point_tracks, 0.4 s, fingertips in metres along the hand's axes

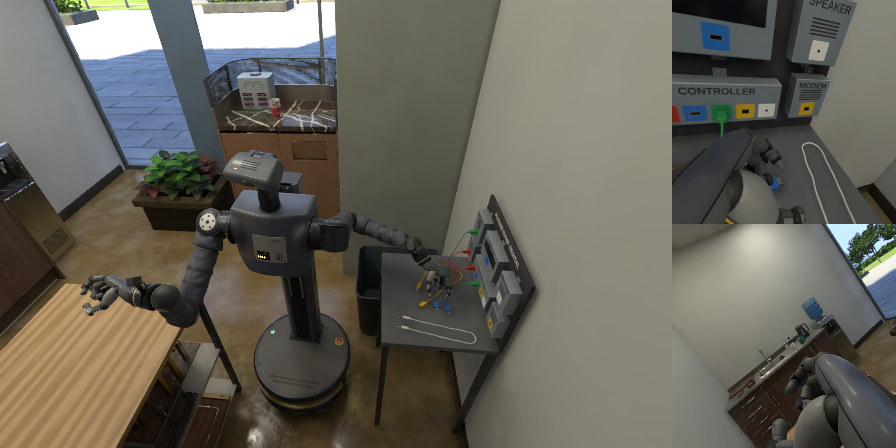R -676 206 883, -85 45 -26, -52 -69 51, 17, tips 17 24 106, 17 69 107, 6 43 74, -10 41 66, -21 39 60. L 406 280 1311, -6 99 -12, -99 -4 14, 29, tips 15 -16 125, 15 -77 125, 6 -43 74, -10 -41 66, -21 -39 60. Base. Camera 1142, -3 -78 -63
0: (126.1, 278.2, 0.914)
1: (81.0, 306.2, 0.873)
2: (79.2, 295.0, 0.892)
3 thumb: (0.017, 0.024, 0.106)
4 index: (0.017, 0.069, 0.107)
5 middle: (0.006, 0.043, 0.074)
6 ring: (-0.010, 0.041, 0.066)
7 little: (-0.021, 0.039, 0.060)
10: (438.8, 263.6, 1.325)
11: (431.7, 293.8, 1.314)
12: (444.5, 294.7, 1.307)
13 thumb: (0.015, -0.016, 0.125)
14 index: (0.015, -0.077, 0.125)
15 middle: (0.006, -0.043, 0.074)
16 ring: (-0.010, -0.041, 0.066)
17 little: (-0.021, -0.039, 0.060)
base: (0.000, 0.000, 0.000)

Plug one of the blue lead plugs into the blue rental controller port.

0: (126.1, 278.2, 0.914)
1: (81.0, 306.3, 0.873)
2: (79.3, 294.9, 0.892)
3 thumb: (0.017, 0.025, 0.106)
4 index: (0.016, 0.070, 0.107)
10: (434.2, 259.2, 1.377)
11: (429.0, 288.5, 1.370)
12: (441.0, 288.6, 1.368)
15 middle: (0.006, -0.043, 0.075)
17 little: (-0.020, -0.039, 0.060)
